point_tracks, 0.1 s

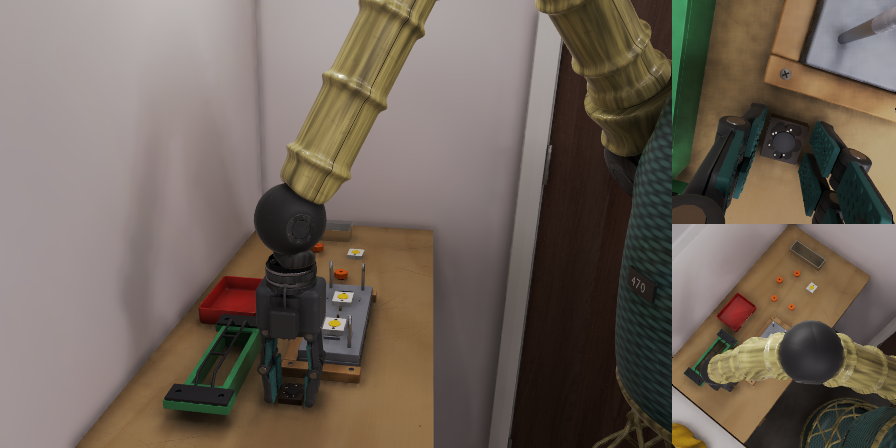R -58 211 780, -1 94 33, 99 6 -14, 40. Camera 1364, 1 -94 -34
0: (290.6, 300.5, 0.740)
1: (269.9, 379.4, 0.784)
2: (313.8, 383.8, 0.775)

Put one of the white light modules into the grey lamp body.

0: (290.3, 290.7, 0.735)
1: (269.5, 370.5, 0.779)
2: (313.6, 374.9, 0.771)
